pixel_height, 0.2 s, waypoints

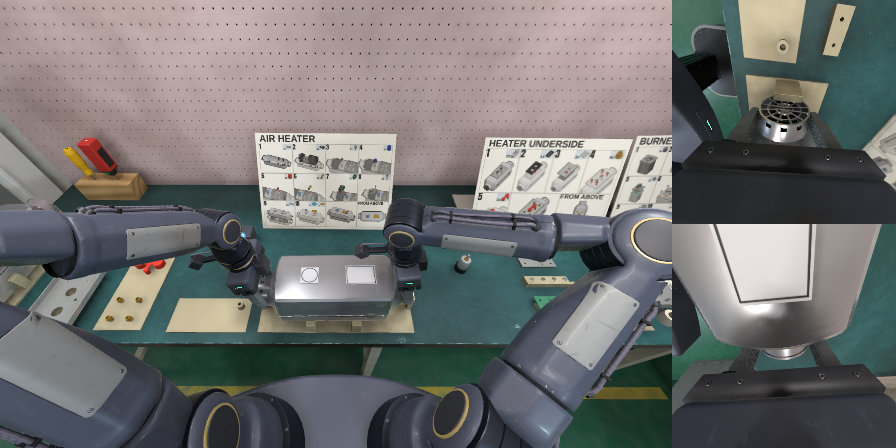R 164 573 310, 19 98 0, -1 1 100, 69. L -173 581 306, 19 98 0, -2 0 100, 71. Base. Head 0 49. Camera 678, 0 75 66, 100 0 0

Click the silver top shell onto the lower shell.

R403282108500500500491 L263286098501500500491 E500500
